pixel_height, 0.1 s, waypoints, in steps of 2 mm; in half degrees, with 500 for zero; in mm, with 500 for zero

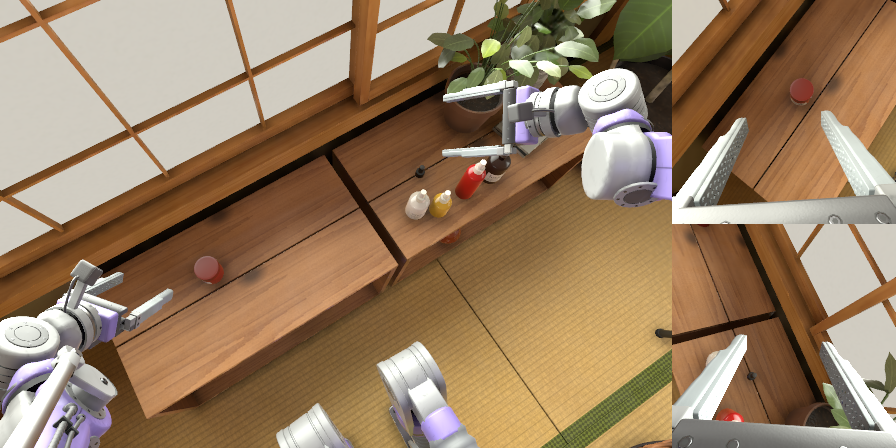R 196 652 404, -70 66 28, 0 -40 92, 80. L -319 727 143, 16 85 50, 95 0 -31, 80. Camera 1226, 0 94 33, 100 0 0

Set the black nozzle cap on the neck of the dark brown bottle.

R439138258505467467500 L125293260500500500501
